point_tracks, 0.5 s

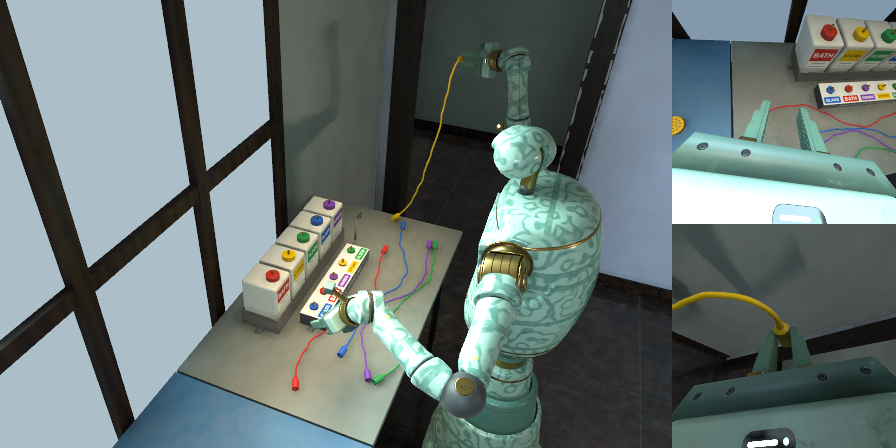R 441 -569 1983, -67 -24 70, 3 -95 -30, 19. L -38 251 1509, -57 26 78, 65 -43 62, 38. Base. Camera 1346, 1 -81 -58
0: (492.6, 59.5, 1.899)
1: (462.1, 64.1, 1.989)
2: (463.1, 52.3, 1.977)
10: (347.5, 311.8, 1.416)
11: (327.8, 312.5, 1.528)
12: (313.2, 324.4, 1.491)
base: (0.000, 0.000, 0.000)

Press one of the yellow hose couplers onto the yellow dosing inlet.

0: (492.5, 59.5, 1.899)
1: (462.2, 61.3, 1.986)
2: (462.8, 55.1, 1.980)
10: (347.4, 311.8, 1.416)
11: (327.8, 312.5, 1.528)
12: (313.1, 324.4, 1.491)
